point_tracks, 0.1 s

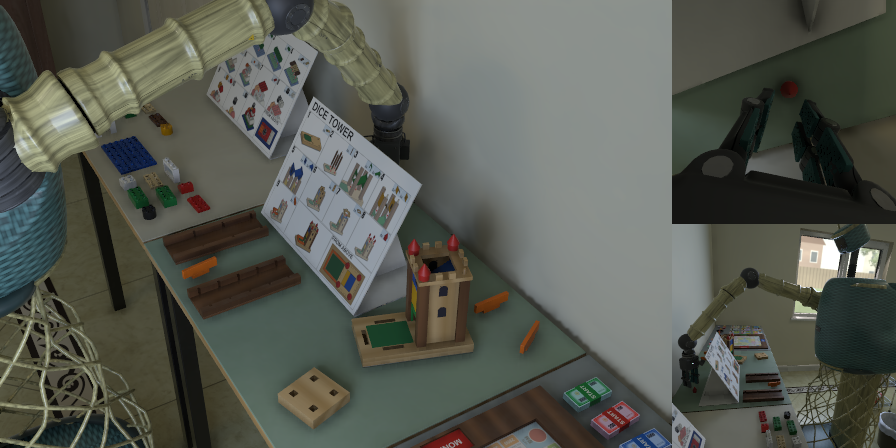R 117 -77 1960, 2 81 59, 10 -58 81, 34. Base. Camera 1140, -2 -81 -58
0: (386.7, 144.6, 1.889)
1: (385.0, 196.3, 1.938)
2: (386.3, 183.3, 1.981)
base: (0.000, 0.000, 0.000)

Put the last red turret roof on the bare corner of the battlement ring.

0: (386.5, 145.7, 1.891)
1: (385.2, 197.4, 1.939)
2: (386.3, 184.4, 1.982)
